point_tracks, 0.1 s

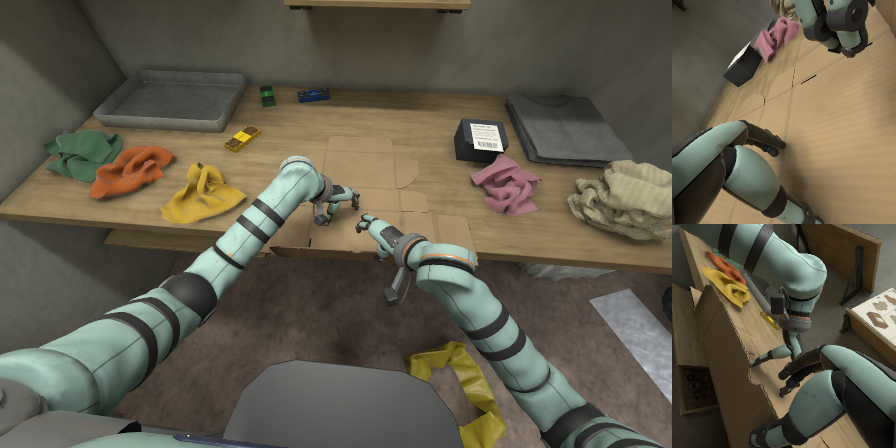R 70 39 574, -19 27 94, -48 -86 15, 57, tips 13 3 105, 18 72 106, 3 72 105. L 15 -26 698, 1 56 83, -82 47 -31, 79, tips 12 7 104, 18 -85 105, 3 -85 105. Base. Head 6 49. Camera 1375, -1 -57 -82
0: (389.2, 226.9, 0.461)
1: (377.2, 257.3, 0.569)
2: (359.1, 225.9, 0.580)
3: (0.013, 0.003, 0.105)
4: (0.018, 0.072, 0.106)
5: (0.003, 0.072, 0.105)
10: (341.3, 181.0, 0.598)
11: (324.6, 222.1, 0.682)
12: (356.1, 204.4, 0.713)
13: (0.012, 0.007, 0.104)
14: (0.018, -0.085, 0.105)
15: (0.003, -0.085, 0.105)
base: (0.000, 0.000, 0.000)
head: (0.099, 0.861)

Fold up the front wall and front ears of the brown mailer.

0: (378.5, 205.3, 0.484)
1: (372.2, 241.6, 0.585)
2: (358.0, 218.0, 0.603)
3: (0.012, 0.012, 0.105)
10: (340.9, 183.2, 0.604)
11: (324.2, 223.9, 0.687)
12: (355.6, 206.4, 0.719)
13: (0.012, 0.007, 0.105)
15: (0.004, -0.087, 0.106)
head: (0.101, 0.859)
